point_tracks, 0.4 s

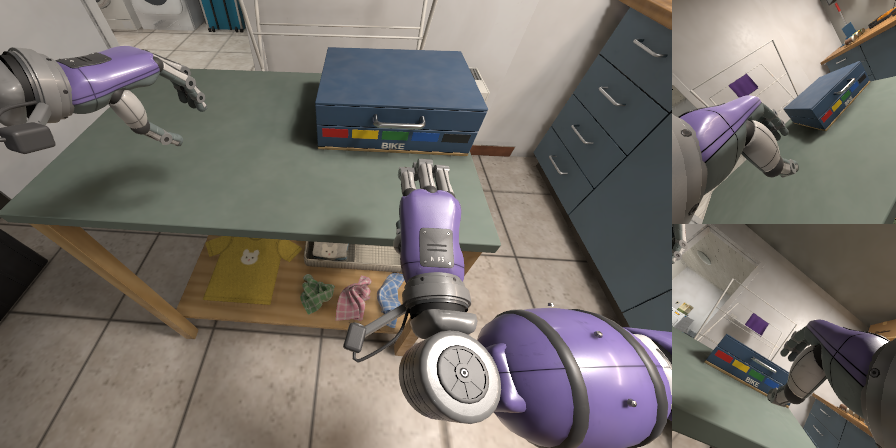R 97 -31 400, 6 -35 93, 4 -93 -36, 57, tips 15 10 124, 21 83 125, 4 82 125, -13 83 121. L -216 -150 410, 25 23 94, -47 88 -9, 44, tips 15 -17 125, 21 -76 125, 4 -76 126, -12 -77 121. Base. Head 5 52. Camera 398, 0 -62 -79
0: (424.2, 234.1, 0.288)
1: (401.0, 226.2, 0.414)
2: (407.7, 173.1, 0.386)
3: (0.015, 0.010, 0.124)
4: (0.021, 0.083, 0.125)
5: (0.004, 0.082, 0.125)
6: (-0.013, 0.083, 0.121)
10: (98.0, 52.3, 0.297)
11: (172.4, 137.6, 0.407)
12: (195.4, 99.9, 0.413)
13: (0.015, -0.017, 0.125)
14: (0.021, -0.076, 0.125)
15: (0.004, -0.076, 0.126)
16: (-0.012, -0.077, 0.121)
base: (0.000, 0.000, 0.000)
head: (0.088, 0.907)

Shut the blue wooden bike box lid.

0: (424.0, 233.2, 0.289)
1: (400.9, 225.6, 0.415)
2: (407.6, 172.9, 0.388)
4: (0.021, 0.082, 0.125)
5: (0.004, 0.083, 0.125)
10: (99.4, 52.4, 0.298)
11: (173.1, 137.5, 0.408)
12: (196.0, 100.0, 0.414)
13: (0.015, -0.017, 0.124)
16: (-0.012, -0.076, 0.121)
base: (0.002, 0.000, 0.000)
head: (0.089, 0.907)
